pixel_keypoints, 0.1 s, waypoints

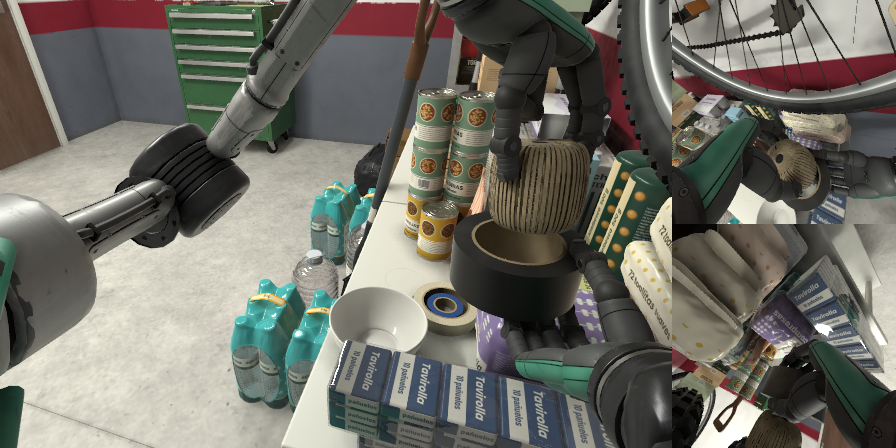R 209 48 360, 11 -69 71, 3 72 69, 39, tips 16 17 124, 21 77 126, 4 67 125, -12 68 121, -28 67 109. L 174 -57 333, 11 95 30, -89 23 -39, 64, tips 14 -6 124, 24 -84 125, 6 -86 125, -10 -42 56, -22 -41 51. Camera 507, 0 -85 -52

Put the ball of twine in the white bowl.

R780782502738554516719599488t502517497i499480496m500498499r500500500l500499500 L713153495674403506733383488t501487499i499509499m500504500r500500500l501501501
